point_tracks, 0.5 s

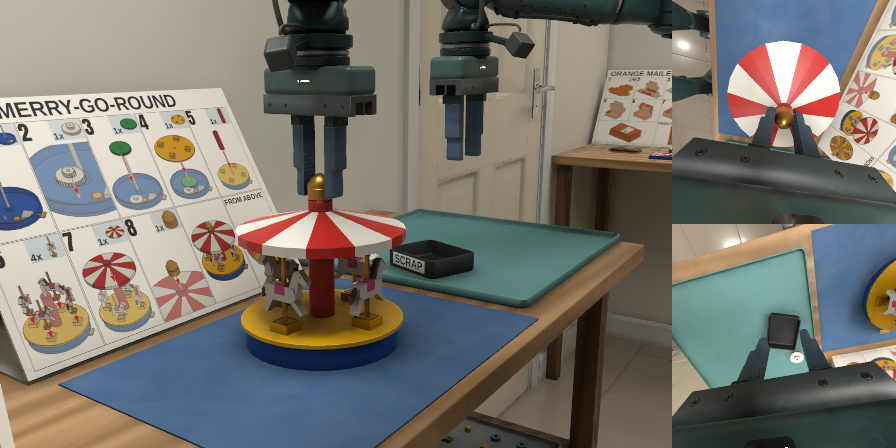R 172 -101 948, 2 98 22, -59 19 -79, 44. L -17 -41 739, 1 98 22, -81 -12 57, 25. Base. Camera 293, -1 -98 -22
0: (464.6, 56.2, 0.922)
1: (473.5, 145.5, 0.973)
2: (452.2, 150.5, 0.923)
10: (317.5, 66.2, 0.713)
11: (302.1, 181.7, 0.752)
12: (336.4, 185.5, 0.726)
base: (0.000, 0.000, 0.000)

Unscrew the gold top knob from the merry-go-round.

10: (317.2, 69.2, 0.714)
11: (309.3, 186.7, 0.739)
12: (328.6, 186.1, 0.741)
